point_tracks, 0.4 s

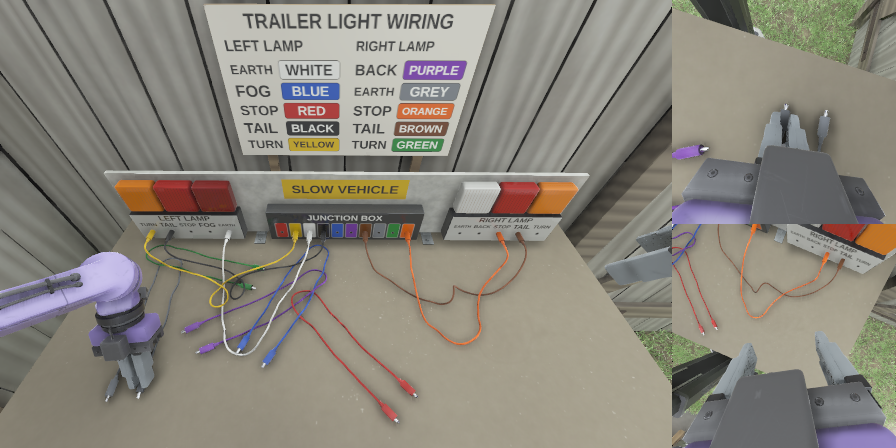R 407 45 395, -20 41 89, 84 -39 37, 80. L -368 290 555, 5 96 29, -100 7 -7, 11. Base. Head 0 46. Camera 620, 0 -69 -72
0: (774.3, 218.5, 0.289)
1: (619.8, 273.2, 0.377)
2: (654.1, 241.1, 0.414)
10: (123.6, 321.9, 0.520)
11: (131.2, 377.6, 0.554)
12: (148.4, 375.9, 0.556)
base: (0.000, 0.000, 0.000)
head: (0.008, 0.809)

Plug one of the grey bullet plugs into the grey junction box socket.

0: (774.2, 218.5, 0.289)
1: (619.8, 273.1, 0.377)
2: (654.0, 241.1, 0.414)
10: (113.7, 313.3, 0.499)
11: (126.4, 371.8, 0.532)
12: (138.0, 370.2, 0.534)
